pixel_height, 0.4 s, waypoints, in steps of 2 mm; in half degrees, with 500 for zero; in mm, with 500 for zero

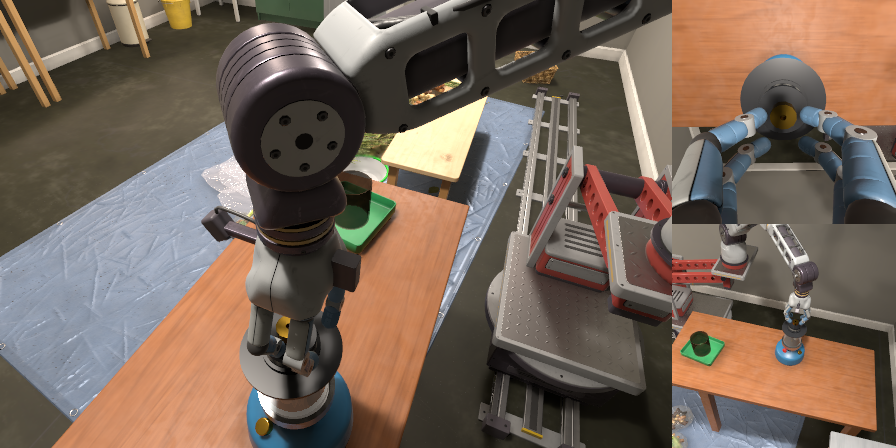R -29 363 218, -1 100 1, 39 0 92, 34, tips 18 -25 147, 18 25 146, -18 24 147, -18 -23 146. Camera 1337, 1 69 72, 100 -1 0

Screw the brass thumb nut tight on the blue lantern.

R302316487501388499501t500500500i500500500r500500500
